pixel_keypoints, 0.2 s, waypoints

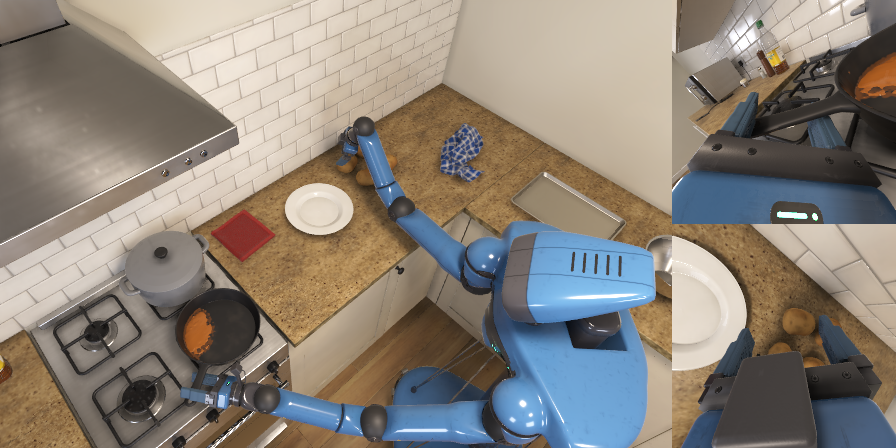R 23 -285 1838, -33 22 92, 12 -95 27, 94. L -414 459 1343, -99 -16 7, 10 -21 97, 69. Camera 1426, 4 -63 -77

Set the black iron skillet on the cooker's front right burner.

R517371499504410499508370499 L394753497359728493348755501
